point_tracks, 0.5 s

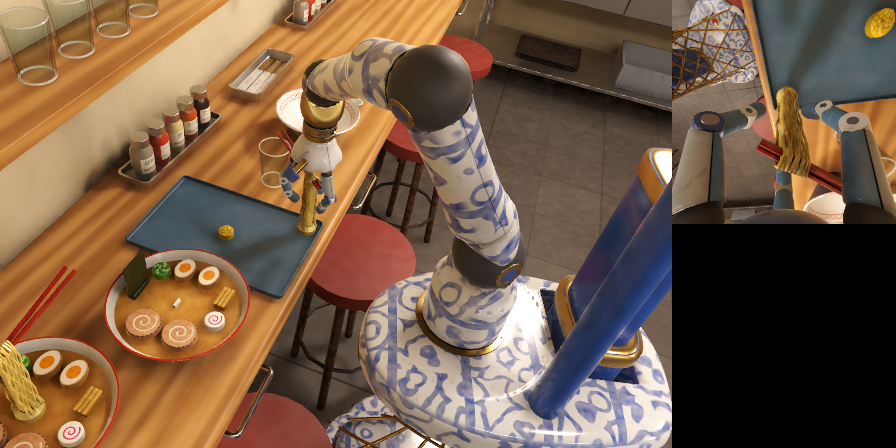R -47 -52 1127, -11 71 69, -52 -64 57, 47, tips 0 -32 146, 27 16 146, -27 16 146. Base. Camera 1721, 11 -72 -69
0: (316.6, 146.0, 1.043)
1: (319.7, 206.6, 1.108)
2: (302.3, 185.5, 1.145)
3: (0.000, -0.032, 0.146)
4: (0.027, 0.016, 0.146)
5: (-0.027, 0.016, 0.146)
base: (0.000, 0.000, 0.000)

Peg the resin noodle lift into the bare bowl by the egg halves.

0: (316.6, 146.0, 1.043)
1: (317.8, 204.4, 1.112)
2: (304.0, 187.6, 1.142)
3: (0.000, -0.025, 0.146)
4: (0.020, 0.012, 0.146)
5: (-0.020, 0.012, 0.146)
